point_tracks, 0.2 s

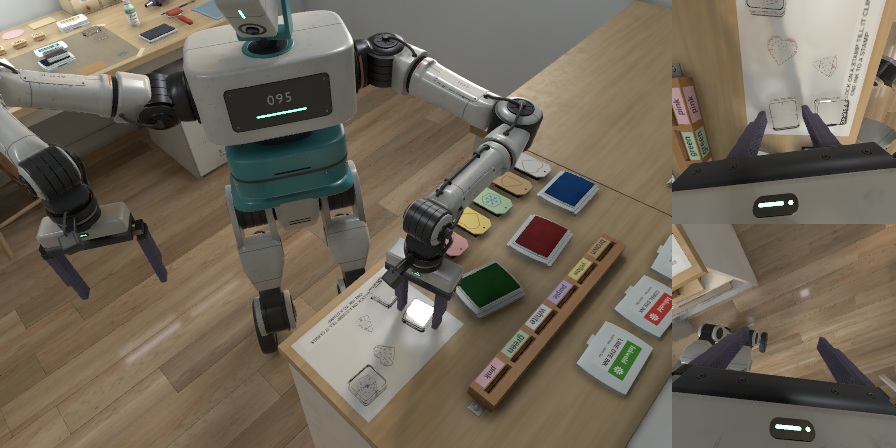R -383 105 862, 8 68 73, -97 21 -10, 128. L 164 173 941, 8 68 73, -80 -39 45, 65. Base. Camera 834, -8 -68 -73
0: (92.6, 236.9, 0.775)
1: (163.6, 272.0, 0.869)
2: (80.1, 290.2, 0.855)
10: (421.5, 274.2, 0.854)
11: (399.5, 301.0, 0.960)
12: (437.8, 321.5, 0.922)
base: (0.000, 0.000, 0.000)

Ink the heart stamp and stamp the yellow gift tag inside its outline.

10: (421.1, 275.4, 0.858)
11: (399.2, 302.1, 0.965)
12: (437.4, 322.5, 0.926)
